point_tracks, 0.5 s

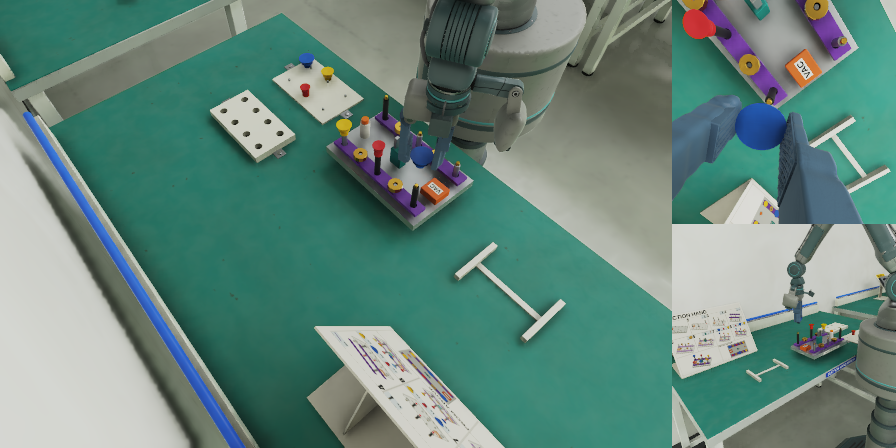R 168 -113 815, 3 54 84, 96 22 -17, 38. Base. Camera 1652, -3 -54 -84
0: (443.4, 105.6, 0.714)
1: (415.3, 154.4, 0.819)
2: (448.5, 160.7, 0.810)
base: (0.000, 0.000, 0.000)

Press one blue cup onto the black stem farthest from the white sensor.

0: (444.4, 108.0, 0.713)
1: (419.4, 157.5, 0.817)
2: (447.0, 162.6, 0.809)
